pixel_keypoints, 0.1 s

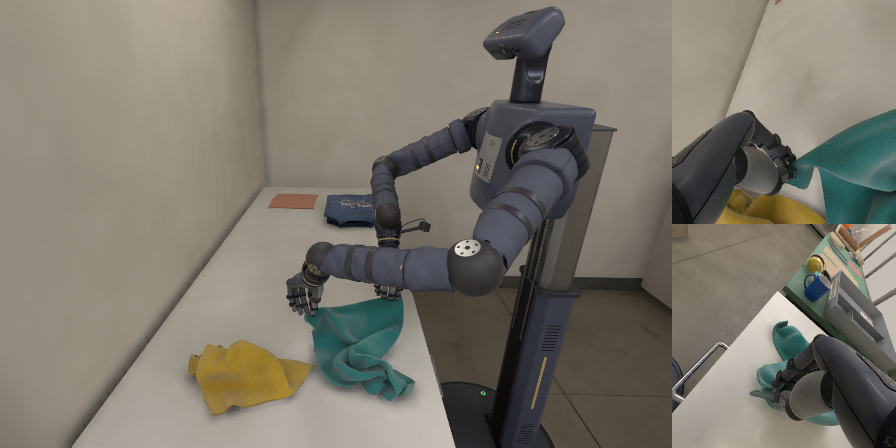R 157 195 1010, -1 93 38, 0 38 -93, 0, tips 16 34 124, 22 48 125, 3 47 125, -13 47 122, -28 49 109. L -65 217 960, -1 93 38, 47 34 -82, 0, tips 15 -34 124, 21 -49 125, 5 -48 125, -13 -47 122, -27 -49 109. Base. Camera 1487, 0 -93 -38

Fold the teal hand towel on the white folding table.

R561537492t506545475i496475487m502487492r500500500l500500500 L473553492t507454474i497526486m500512493r500500500l500500500 B500500500
